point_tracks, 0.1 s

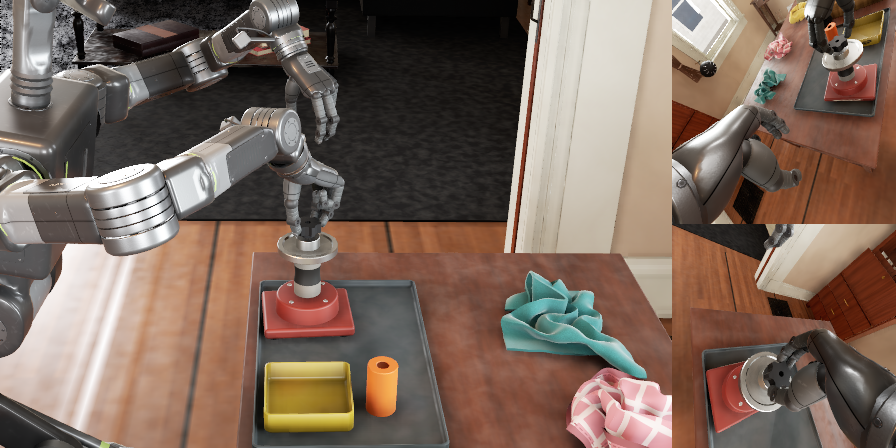R -45 -3 1645, -2 89 46, 63 -35 70, 36, tips 17 21 125, 24 73 125, 6 72 126, -9 40 58, -21 40 53. L -52 -175 1872, -3 89 46, -74 -33 59, 56, tips 15 -11 124, 24 -82 126, 7 -82 125, -10 -40 66, -21 -39 59. Base. Camera 945, 2 -89 -46
0: (307.7, 153.1, 1.589)
1: (296.0, 227.0, 1.625)
2: (318.3, 215.0, 1.664)
3: (0.017, 0.021, 0.125)
4: (0.024, 0.073, 0.125)
5: (0.006, 0.072, 0.126)
6: (-0.009, 0.040, 0.058)
7: (-0.021, 0.040, 0.053)
10: (307.9, 66.3, 1.817)
11: (292.4, 123.0, 1.894)
12: (321.9, 134.1, 1.849)
13: (0.015, -0.011, 0.124)
14: (0.024, -0.082, 0.126)
15: (0.007, -0.082, 0.125)
16: (-0.010, -0.040, 0.066)
17: (-0.021, -0.039, 0.059)
base: (0.000, 0.000, 0.000)

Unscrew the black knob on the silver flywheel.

0: (307.5, 153.2, 1.589)
1: (295.6, 227.5, 1.624)
2: (318.5, 214.5, 1.666)
3: (0.016, 0.020, 0.125)
4: (0.024, 0.075, 0.125)
5: (0.006, 0.074, 0.126)
6: (-0.009, 0.041, 0.059)
7: (-0.021, 0.040, 0.054)
10: (307.8, 66.2, 1.817)
11: (292.2, 122.9, 1.894)
12: (321.8, 134.0, 1.849)
13: (0.015, -0.012, 0.124)
14: (0.024, -0.083, 0.126)
16: (-0.010, -0.041, 0.066)
